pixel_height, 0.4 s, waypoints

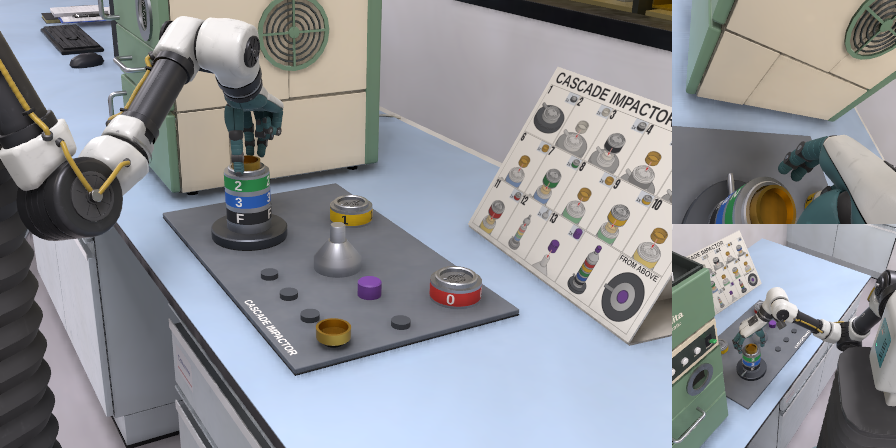R -138 437 1297, 1 100 0, 20 0 98, 76, tips 15 2 125, 24 92 126, 6 94 125, -10 42 59, -22 40 54. Base. Camera 581, 0 39 92, 100 0 0

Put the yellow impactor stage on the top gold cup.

R246155147500500500511t500494500i500505500m500503500r500498506l500500504 B500500500
